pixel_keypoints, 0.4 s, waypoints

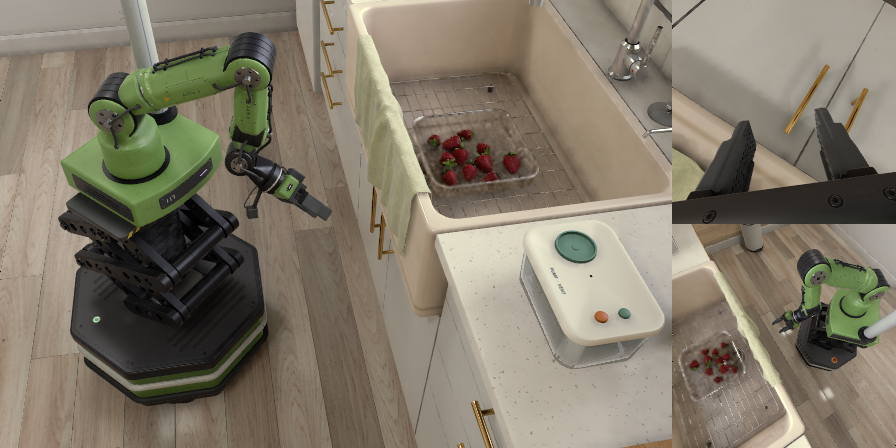R -38 -28 1554, 76 53 38, -39 -10 92, 56. Camera 1779, 1 -67 -74

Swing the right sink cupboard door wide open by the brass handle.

R458449510504494517497469512
